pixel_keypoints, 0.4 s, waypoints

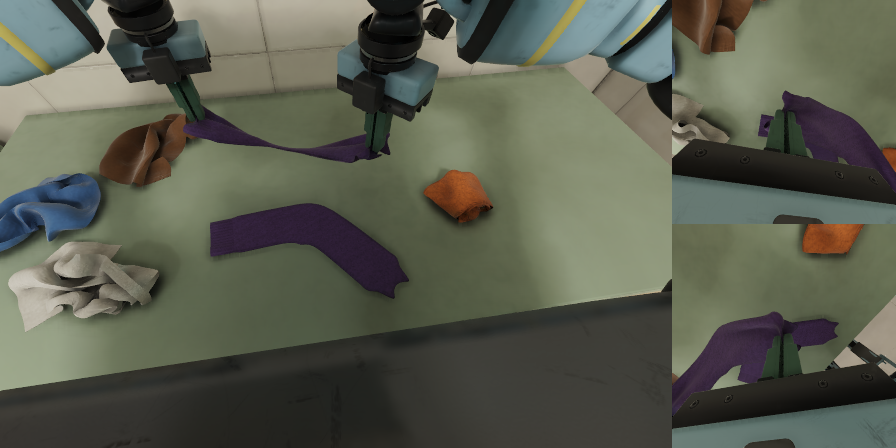R 60 -127 417, 1 52 85, 79 52 -33, 2. L -237 -189 461, 0 50 87, 97 -22 12, 3. Base. Head -8 58. Camera 1282, 0 -53 -85

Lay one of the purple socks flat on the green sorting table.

R550252500533371498543378501 L318214499365329499354333500 B495534500 E500500
